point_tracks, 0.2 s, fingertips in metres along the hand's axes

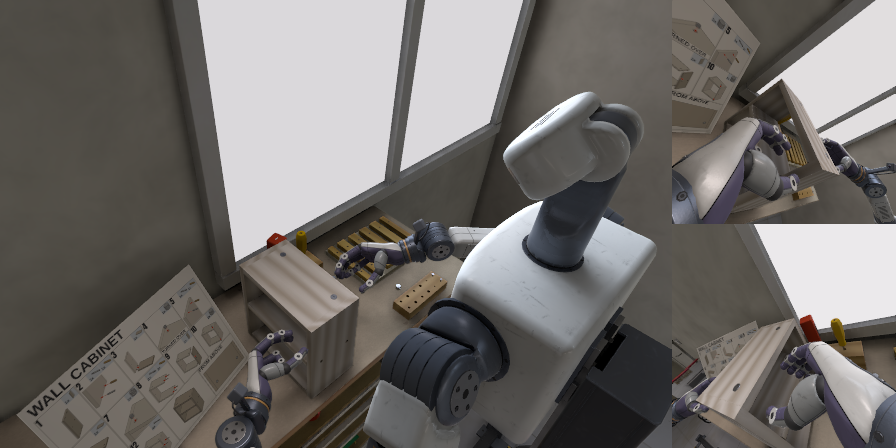R 36 130 1081, -62 74 -25, -74 -46 49, 58, tips 15 10 124, 21 83 125, 4 83 126, -12 84 121, -27 83 111. L -88 254 964, 77 -39 50, 64 42 -64, 37, tips 15 -21 125, 23 -73 126, 6 -73 125, -10 -40 66, -22 -39 59. Base. Camera 1031, 4 -77 -64
0: (380.9, 240.2, 1.111)
1: (363.3, 287.1, 1.062)
2: (338.0, 269.8, 1.100)
3 thumb: (0.015, 0.010, 0.124)
4 index: (0.021, 0.083, 0.125)
5 middle: (0.004, 0.083, 0.126)
6 ring: (-0.012, 0.084, 0.121)
7 little: (-0.027, 0.083, 0.111)
10: (243.6, 375.8, 0.904)
11: (301.2, 352.0, 0.946)
12: (285.6, 336.0, 0.983)
13 thumb: (0.015, -0.021, 0.125)
14 index: (0.023, -0.073, 0.126)
15 middle: (0.006, -0.073, 0.125)
16 ring: (-0.010, -0.040, 0.066)
17 little: (-0.022, -0.039, 0.059)
base: (0.000, 0.000, 0.000)

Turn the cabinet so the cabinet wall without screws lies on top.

0: (390.9, 258.4, 1.103)
1: (372.3, 303.2, 1.039)
2: (346.4, 285.1, 1.078)
4 index: (0.021, 0.084, 0.125)
5 middle: (0.004, 0.084, 0.125)
7 little: (-0.028, 0.087, 0.110)
10: (248.0, 380.6, 0.897)
11: (305.8, 357.7, 0.942)
12: (289.9, 339.7, 0.975)
15 middle: (0.006, -0.072, 0.125)
16 ring: (-0.010, -0.040, 0.065)
17 little: (-0.021, -0.040, 0.058)
